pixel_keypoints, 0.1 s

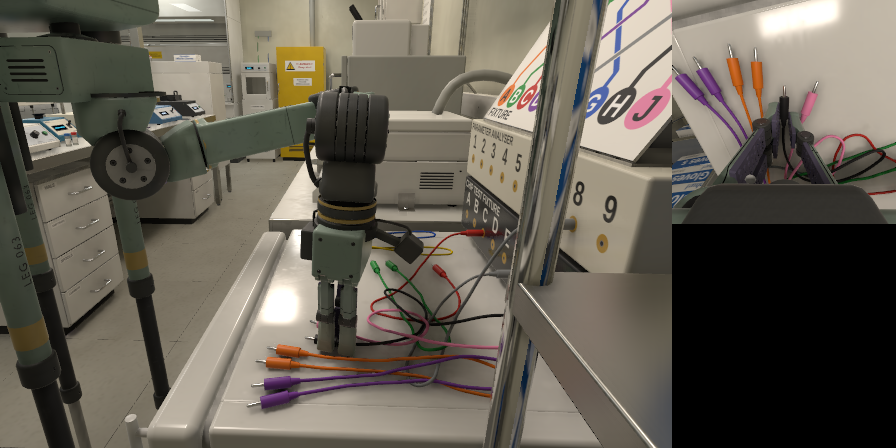R 3 134 493, -5 94 35, 24 -33 92, 10. Base. Camera 309, 0 -94 -33

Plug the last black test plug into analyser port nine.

R504526499496668510500654490
